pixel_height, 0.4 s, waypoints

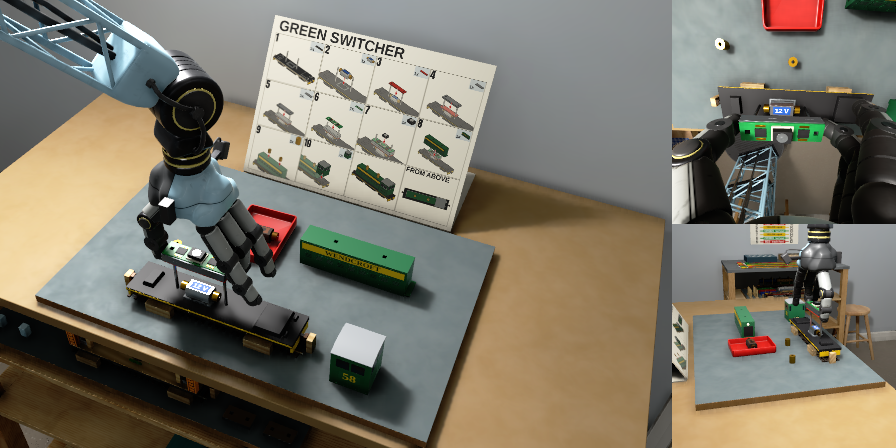R -164 731 738, 0 100 0, 93 0 -38, 96, tips 0 -64 176, 30 95 176, 0 55 178, -30 102 174. Camera 857, 3 66 75, 100 -5 0

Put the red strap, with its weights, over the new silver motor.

R199260122500500500485t500514500i500500500m500478498r500506496
